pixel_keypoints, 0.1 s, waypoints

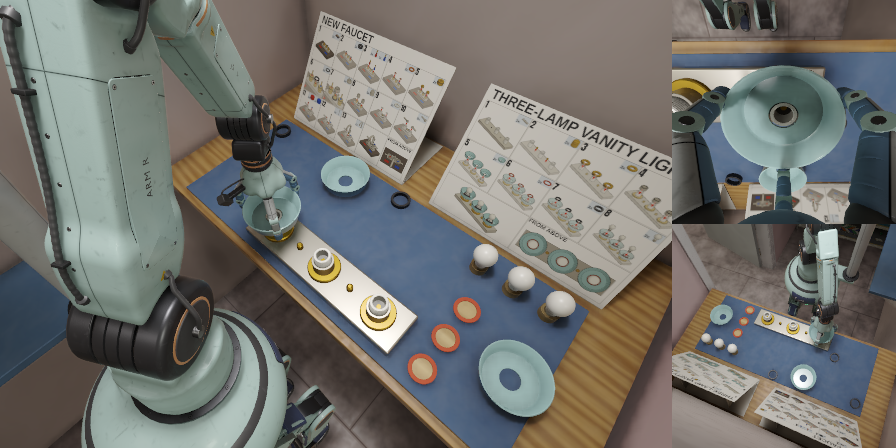R -143 -33 791, 4 57 82, -28 -78 56, 120, tips 0 -71 147, 59 33 147, -57 33 147. Base. Camera 743, -4 -57 -82

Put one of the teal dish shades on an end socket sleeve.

R426430517443515522432452509t500510502i486491502m513492501
